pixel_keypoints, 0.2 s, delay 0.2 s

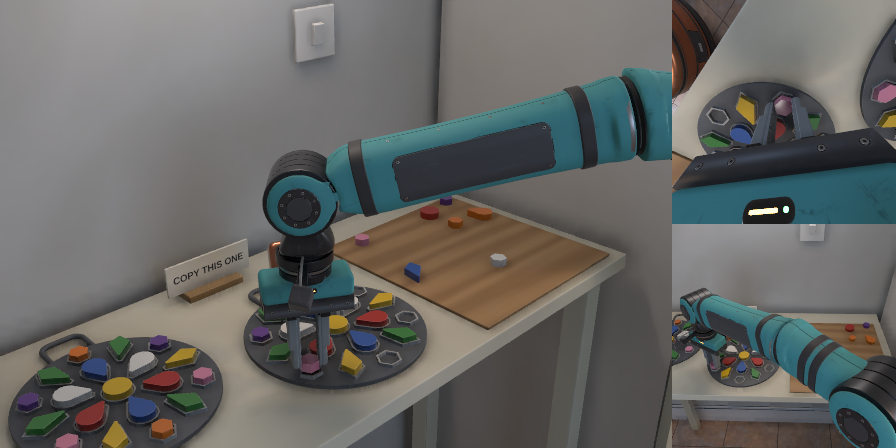R -34 167 976, 2 91 42, -98 11 -18, 22. Camera 597, -2 -91 -42

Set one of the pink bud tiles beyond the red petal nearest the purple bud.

R470581505480701503465705507
